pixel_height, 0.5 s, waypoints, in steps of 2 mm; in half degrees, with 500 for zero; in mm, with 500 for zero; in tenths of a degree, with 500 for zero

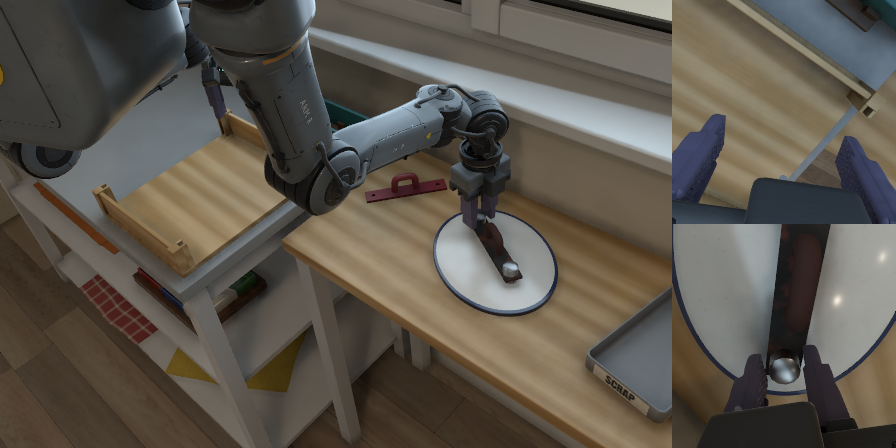R 147 810 858, -1 100 1, -85 0 -53, 32. L -270 661 1048, 0 100 0, 93 0 -37, 94. Base. Camera 1643, -9 68 73, 99 14 0

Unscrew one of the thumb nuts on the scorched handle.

R478214416500504499468 L243112491 B500500500
